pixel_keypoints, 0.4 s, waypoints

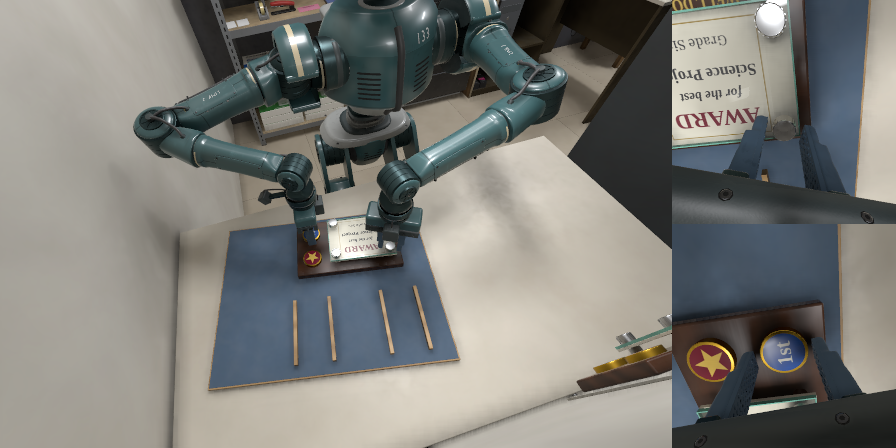R -66 18 782, 8 59 81, -16 -79 59, 53. L 128 46 713, 8 58 81, 97 15 -20, 32. Base. Camera 685, -8 -58 -81

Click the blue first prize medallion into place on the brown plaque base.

R458451438468520442465481450 L574446473584503473551495480 B500500500
